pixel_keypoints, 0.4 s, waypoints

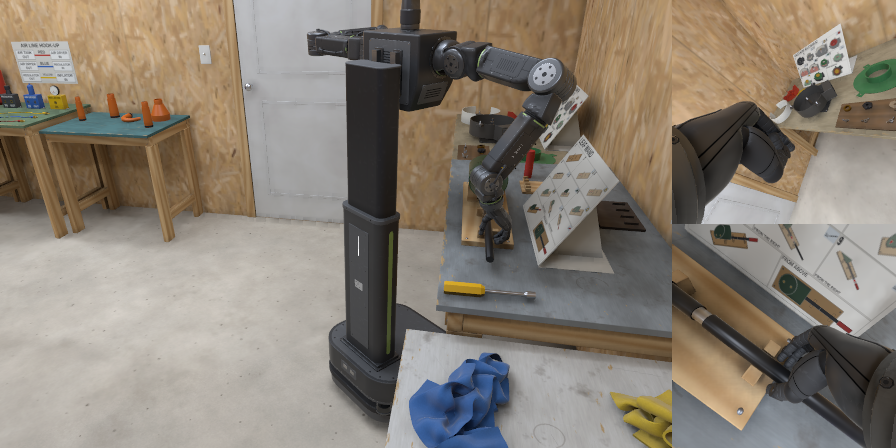R 455 31 1456, -26 72 65, 94 33 1, 32, tips 12 15 105, 18 60 105, 3 60 105, -11 60 102, -24 58 92. L 318 -695 2214, 20 82 54, -79 46 -41, 0, tips 17 -37 68, 15 -38 104, 5 -36 63, -9 -34 55, -19 -32 50. Base. Camera 1595, -3 -90 -43

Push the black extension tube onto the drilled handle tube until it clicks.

R671469500644511500659517500t500502500i500501500m500502500r500502500l499505500 L566228500t500499500i500498501m500500500r500500500l500500500 B500500500
